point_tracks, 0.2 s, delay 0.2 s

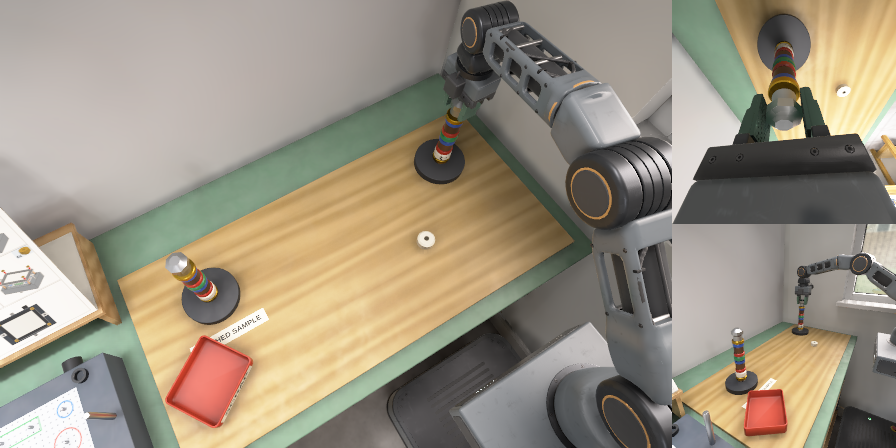R 253 -243 868, 1 42 91, 50 78 -37, 39. Base. Camera 1717, -1 -42 -91
0: (476.1, 58.7, 0.759)
1: (450.5, 94.4, 0.879)
2: (468.0, 114.0, 0.857)
base: (0.000, 0.000, 0.000)

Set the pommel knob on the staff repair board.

0: (476.4, 57.3, 0.756)
1: (446.4, 101.7, 0.867)
2: (472.6, 104.4, 0.863)
